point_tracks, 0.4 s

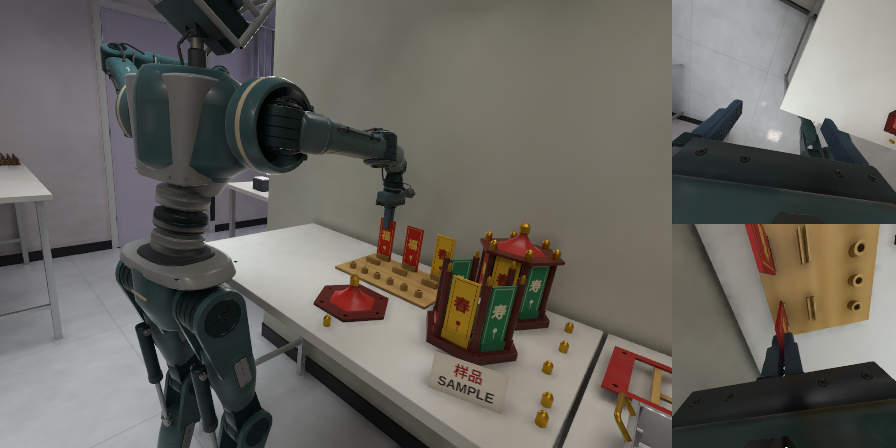R 182 4 1237, -9 96 28, -69 14 -71, 4. L -424 -319 1285, -8 96 28, 81 22 -54, 110. Base. Camera 463, 9 -96 -27
0: (391.3, 190.5, 1.204)
1: (388.6, 223.6, 1.246)
2: (384.6, 224.5, 1.229)
10: (218.4, 101.2, 1.252)
11: (230.4, 137.4, 1.250)
12: (207.9, 134.3, 1.320)
base: (0.000, 0.000, 0.000)

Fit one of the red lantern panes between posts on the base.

0: (391.9, 186.9, 1.199)
1: (388.9, 220.2, 1.239)
2: (385.5, 221.0, 1.225)
10: (218.5, 101.2, 1.252)
11: (230.5, 137.4, 1.250)
12: (207.9, 134.3, 1.320)
